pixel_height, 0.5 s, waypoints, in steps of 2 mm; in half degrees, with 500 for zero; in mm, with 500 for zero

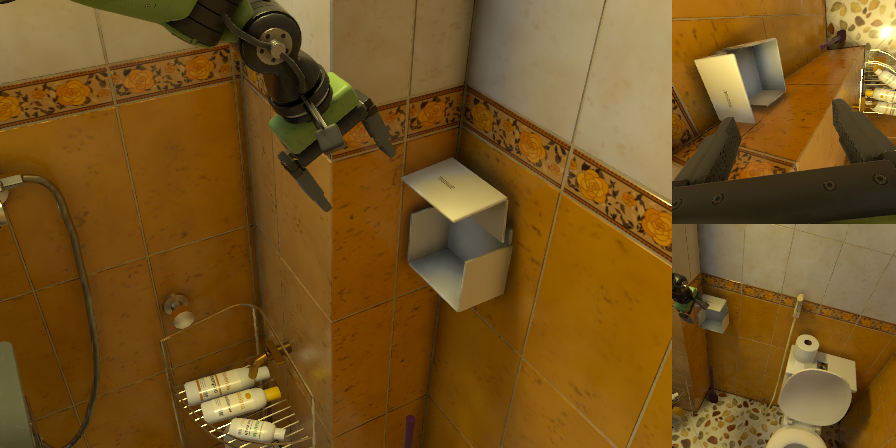R 21 429 703, 43 87 24, -76 49 -43, 94. Camera 1404, 0 59 81, 100 0 0

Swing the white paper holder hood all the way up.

done
